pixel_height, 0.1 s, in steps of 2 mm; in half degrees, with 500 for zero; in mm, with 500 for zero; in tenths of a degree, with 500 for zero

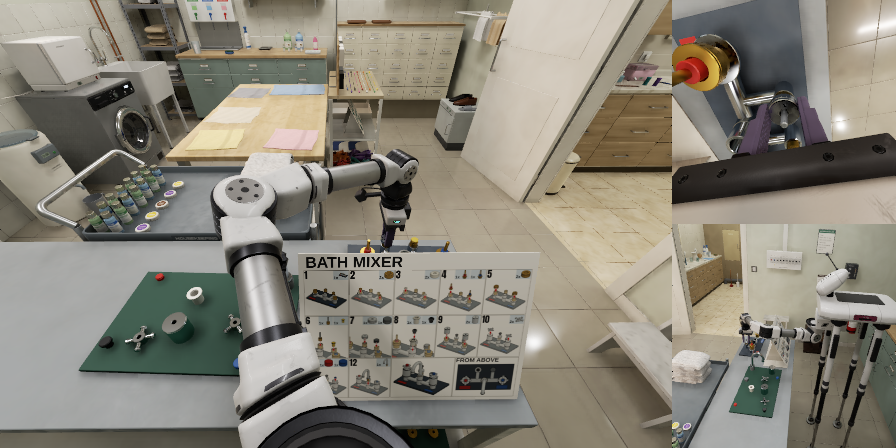R 146 519 531, 0 100 0, -2 0 100, 32. Base. Camera 1461, 0 66 75, 100 0 0

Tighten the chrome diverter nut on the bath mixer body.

R386236471500559500494 B500500500
